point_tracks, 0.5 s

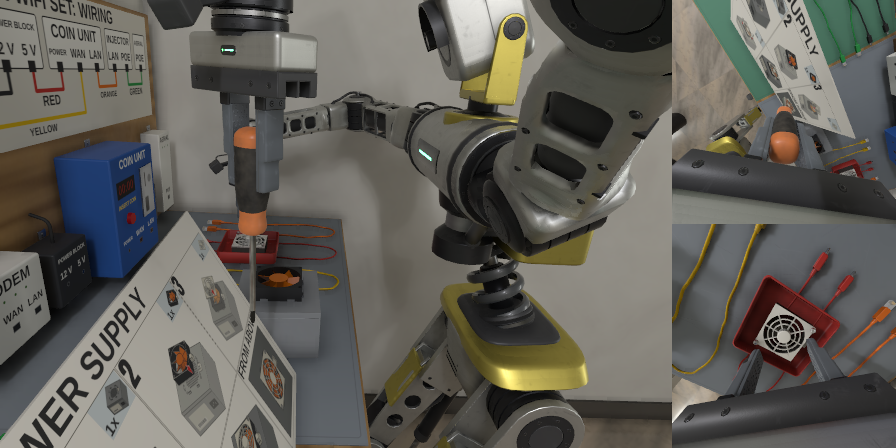R -213 -18 1049, -6 94 34, -75 -27 61, 61. L -78 -47 396, -5 93 35, -79 -26 56, 29. Base. Camera 447, 6 -94 -34
0: (249.2, 168.2, 1.009)
1: (259.9, 219.9, 1.025)
2: (239.5, 211.5, 1.074)
10: (249.9, 33.5, 0.353)
11: (235.2, 168.5, 0.409)
12: (270.4, 178.5, 0.382)
base: (0.000, 0.000, 0.000)

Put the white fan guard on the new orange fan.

0: (248.8, 180.7, 1.019)
1: (256.7, 230.5, 1.041)
2: (241.7, 224.0, 1.077)
10: (250.0, 33.2, 0.353)
11: (245.1, 171.0, 0.401)
12: (259.6, 175.1, 0.390)
